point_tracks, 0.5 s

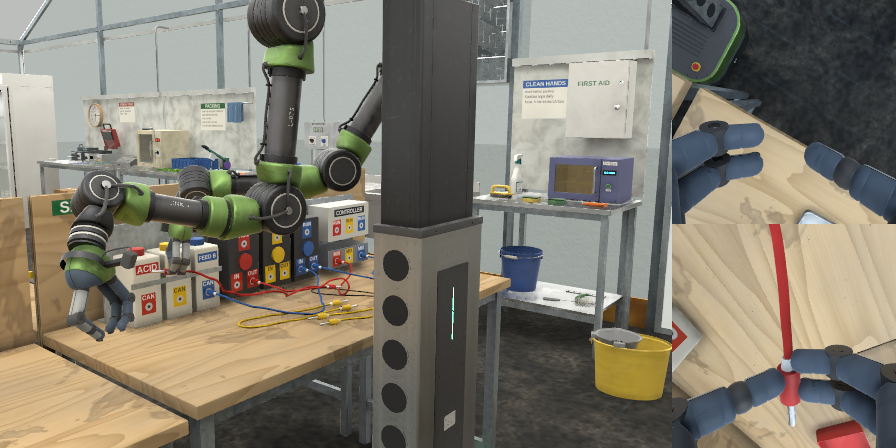R -397 121 1547, -18 98 10, 45 17 -87, 5, tips 0 -8 125, 12 13 130, -12 16 130. L -369 182 1037, 25 96 8, -27 15 -95, 27, tips 0 23 130, 12 -22 131, -12 -21 131. Base. Camera 546, 0 -99 -16
0: (179.4, 224.3, 1.536)
1: (170.5, 271.4, 1.558)
2: (172.9, 273.8, 1.536)
3: (0.000, -0.008, 0.125)
4: (0.012, 0.013, 0.130)
5: (-0.012, 0.016, 0.130)
10: (87.4, 264.3, 1.027)
11: (99.3, 339.7, 1.014)
12: (116.9, 330.4, 1.059)
13: (0.000, 0.023, 0.130)
14: (0.012, -0.022, 0.131)
15: (-0.012, -0.021, 0.131)
base: (0.000, 0.000, 0.000)

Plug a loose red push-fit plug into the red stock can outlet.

0: (147.5, 223.1, 1.448)
1: (138.7, 273.4, 1.468)
2: (140.5, 275.5, 1.451)
3: (0.000, 0.002, 0.119)
4: (0.012, 0.000, 0.123)
5: (-0.012, 0.005, 0.124)
10: (87.3, 264.4, 1.027)
11: (99.2, 339.8, 1.014)
12: (116.9, 330.4, 1.059)
14: (0.012, -0.022, 0.130)
